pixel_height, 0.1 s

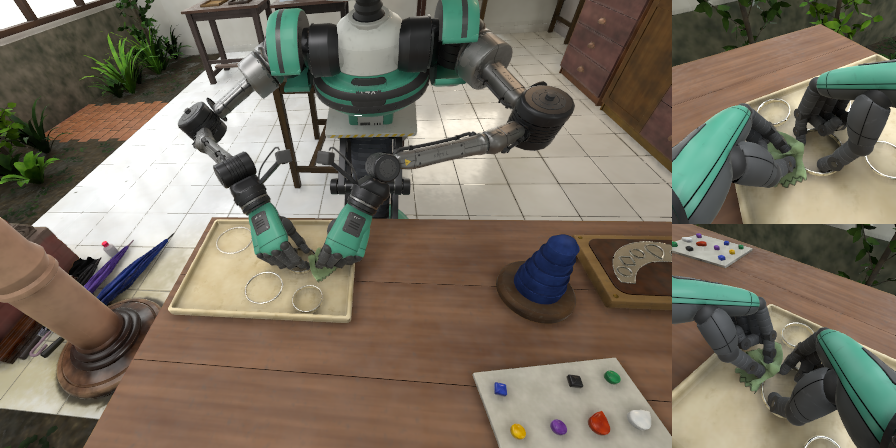R -109 493 409, 48 88 5, 11 0 -99, 14, tips 15 26 124, 15 67 125, 7 43 74, -10 40 66, -21 39 59. L -73 494 400, -48 87 11, 22 0 98, 0, tips 15 -42 124, 16 -58 125, 7 -45 62, -10 -43 56, -22 -42 50. Base. Camera 515, -6 70 71, 100 9 0

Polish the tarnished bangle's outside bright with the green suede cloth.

R305256018501500500517t500489501i499510501m500500500r500500500l500500500 L319261019500506500500t501489496i501508497m500500500r500501500l500500500 B500500500
